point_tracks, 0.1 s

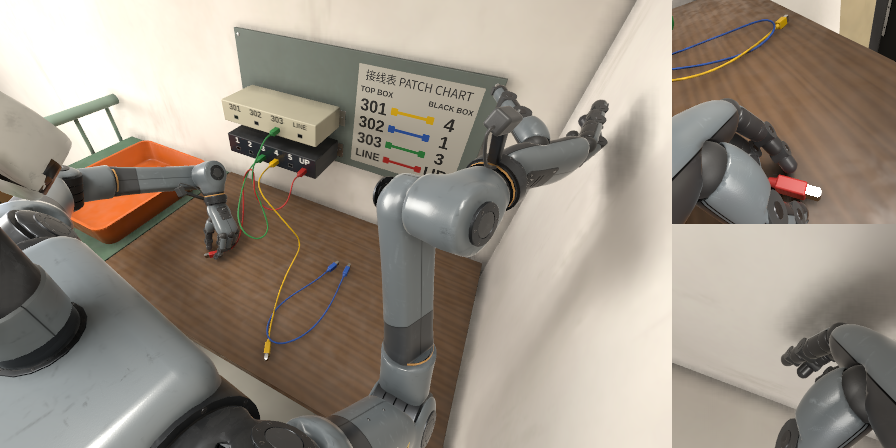R 266 -150 404, 24 -82 52, 97 26 -4, 96, tips 17 -13 122, 29 106 123, 6 107 125, -18 107 121. L -359 77 942, -38 82 43, -78 -53 34, 14, tips 17 -25 124, 25 -68 125, 6 -44 75, -13 -40 66. Base. Camera 733, 5 -73 -68
0: (557.1, 175.1, 0.342)
1: (500.2, 93.8, 0.406)
2: (590.9, 116.0, 0.402)
3: (0.017, -0.013, 0.122)
4: (0.029, 0.106, 0.123)
5: (0.006, 0.107, 0.125)
6: (-0.018, 0.107, 0.121)
10: (222.6, 215.2, 0.891)
11: (209.7, 245.8, 0.948)
12: (217.3, 252.3, 0.936)
13: (0.017, -0.025, 0.124)
14: (0.025, -0.068, 0.125)
15: (0.006, -0.044, 0.075)
16: (-0.013, -0.040, 0.066)
base: (0.000, 0.000, 0.000)

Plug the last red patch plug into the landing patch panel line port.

0: (557.2, 175.1, 0.342)
1: (500.3, 93.8, 0.407)
2: (591.0, 116.0, 0.402)
10: (231.6, 217.4, 0.902)
11: (212.9, 246.4, 0.950)
12: (220.2, 253.6, 0.940)
13: (0.017, -0.024, 0.124)
14: (0.026, -0.068, 0.125)
15: (0.006, -0.044, 0.074)
